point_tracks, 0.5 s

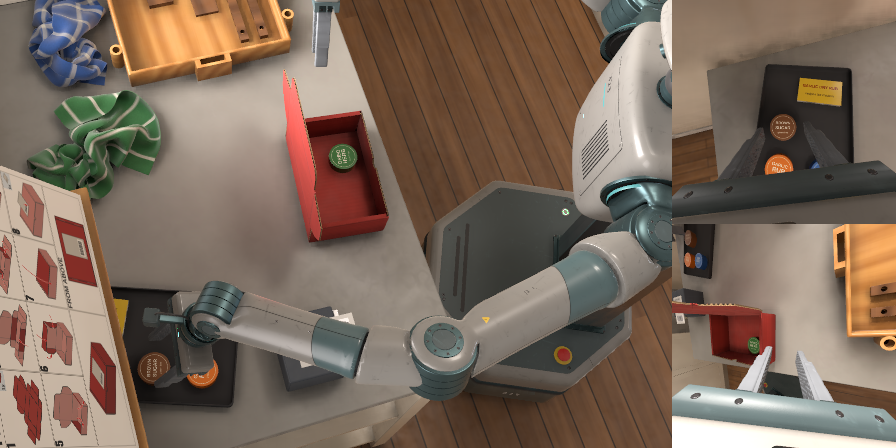R -32 -334 1743, -7 77 63, -11 -64 76, 44. L -306 235 1550, -50 41 77, -20 -91 35, 72. Base. Camera 1616, 11 -38 -92
0: (322.2, -4.8, 1.667)
1: (320.4, 60.6, 1.719)
2: (317.2, 44.4, 1.768)
10: (184.5, 336.7, 1.458)
11: (155.8, 332.6, 1.566)
12: (162.6, 383.9, 1.534)
base: (0.000, 0.000, 0.000)

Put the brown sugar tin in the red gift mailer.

0: (322.1, -4.9, 1.667)
1: (320.3, 60.5, 1.719)
2: (317.1, 44.4, 1.768)
10: (178.6, 345.5, 1.493)
11: (150.9, 340.8, 1.602)
12: (157.4, 391.2, 1.569)
